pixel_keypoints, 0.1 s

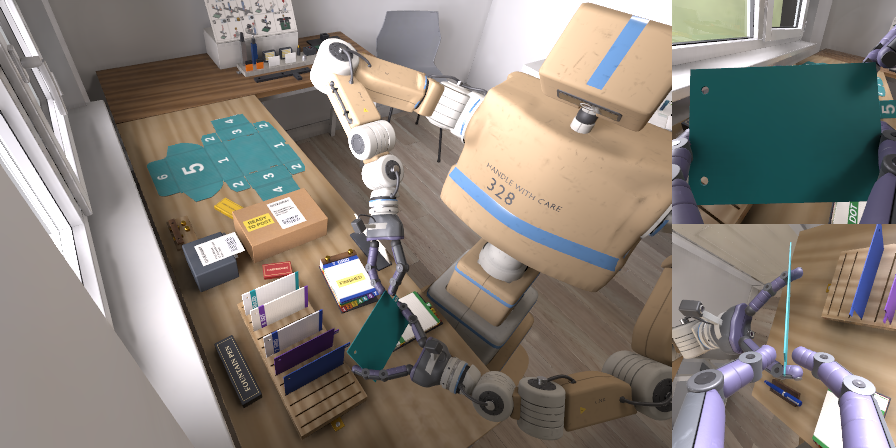R 103 129 804, 3 100 -7, -62 7 78, 13, tips 0 -15 146, 0 15 147. L 83 226 801, -82 -30 49, 54 -71 46, 126, tips 0 81 141, 0 -79 142. Base. Camera 914, 7 -69 -72

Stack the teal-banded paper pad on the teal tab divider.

R542495511545582522536580512t500503499i500496499 L598700510562620519525705519t500471508i500548508 B500500500
